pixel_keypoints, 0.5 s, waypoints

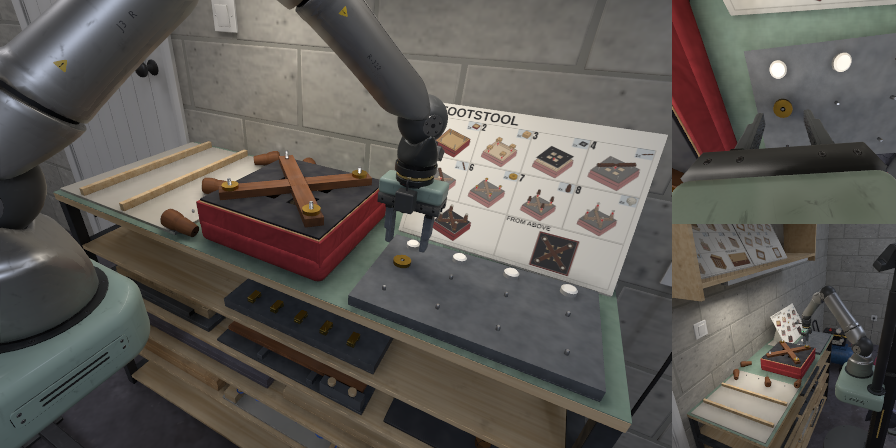R 131 29 710, -2 86 51, 87 26 -42, 56. Base. Camera 457, 2 -86 -51

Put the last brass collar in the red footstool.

R573465529547540525583557527
